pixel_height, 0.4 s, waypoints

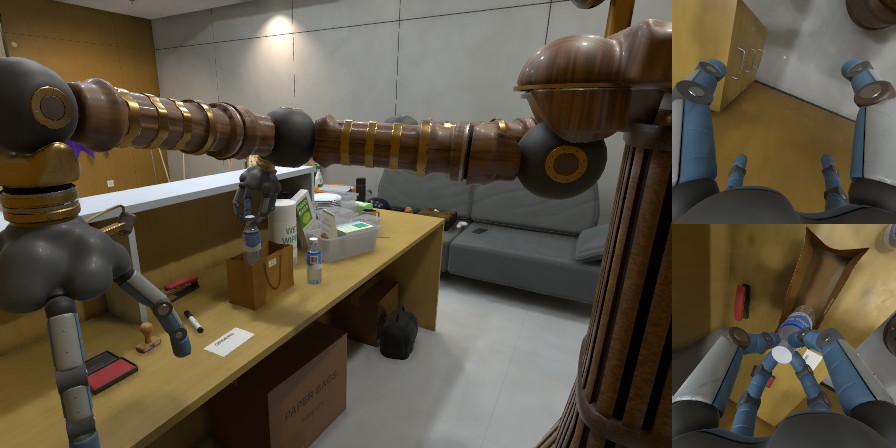R -279 351 1248, -32 95 5, 54 23 -81, 24, tips 0 -21 178, 21 0 178, 0 23 178, -23 0 179. L -282 282 366, -2 100 0, 82 1 58, 195, tips 0 110 179, 110 0 179, 0 -110 179, -110 0 179. Camera 643, 0 28 96, 100 0 0

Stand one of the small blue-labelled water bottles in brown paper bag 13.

R252242209500500500485t500510494i484500491m498481489r518499491 L076375360
